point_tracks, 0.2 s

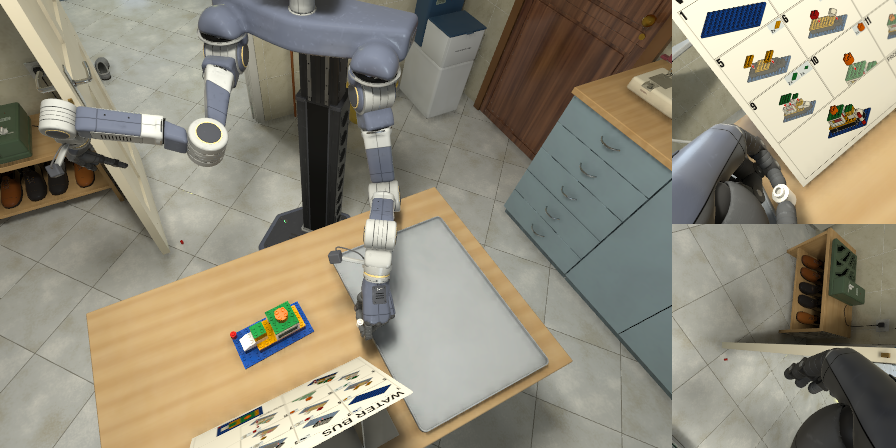R -620 -159 1045, 37 26 89, -92 -4 39, 96, tips 15 -12 123, 21 106 124, 4 106 125, -13 107 122, -28 104 102. L 58 243 926, -23 63 74, -21 -77 60, 4, tips 18 -33 106, 18 -59 107, 7 -45 63, -10 -43 56, -22 -41 51. Base. Camera 1845, 4 -57 -82
0: (62.2, 145.1, 0.937)
1: (121.5, 164.0, 1.022)
2: (92.0, 164.9, 1.067)
3: (0.015, -0.012, 0.123)
4: (0.021, 0.106, 0.124)
5: (0.004, 0.106, 0.125)
6: (-0.013, 0.107, 0.122)
7: (-0.028, 0.104, 0.102)
10: (374.5, 299.6, 0.837)
11: (357.8, 319.3, 0.933)
12: (360.2, 328.5, 0.919)
13: (0.018, -0.033, 0.106)
14: (0.018, -0.059, 0.107)
15: (0.007, -0.045, 0.063)
16: (-0.010, -0.043, 0.056)
17: (-0.022, -0.041, 0.051)
base: (0.000, 0.000, 0.000)

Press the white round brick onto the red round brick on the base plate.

10: (353.5, 297.1, 0.830)
11: (339.1, 316.3, 0.927)
12: (339.5, 324.1, 0.915)
13: (0.019, -0.043, 0.101)
14: (0.020, -0.051, 0.103)
15: (0.007, -0.044, 0.063)
17: (-0.021, -0.041, 0.051)
